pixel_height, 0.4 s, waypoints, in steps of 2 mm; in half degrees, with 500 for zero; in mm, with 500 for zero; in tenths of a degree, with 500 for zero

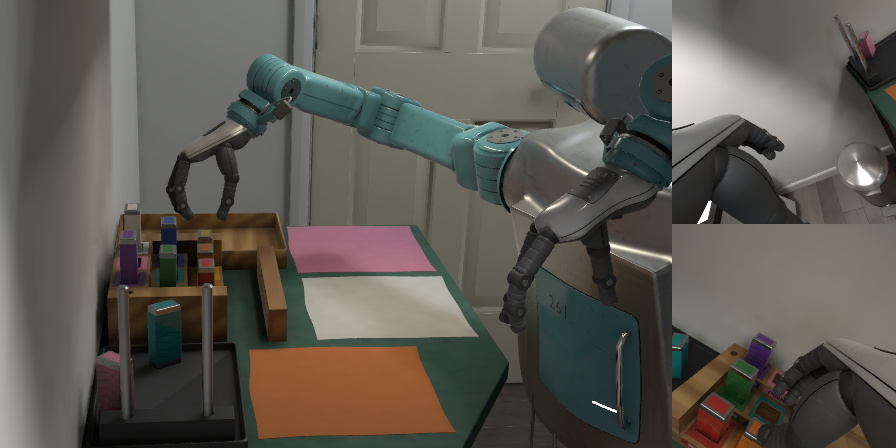R -175 463 1397, 2 95 -32, -99 -3 -16, 33, tips 15 22 124, 21 71 125, 4 71 125. L 230 373 882, 0 100 0, 88 0 47, 96, tips 15 12 123, 21 -106 124, 4 -106 125. Base. Camera 1416, 1 32 95, 100 -4 0

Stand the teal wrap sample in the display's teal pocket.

R200215479511450513502t500499500i500501500m500502500
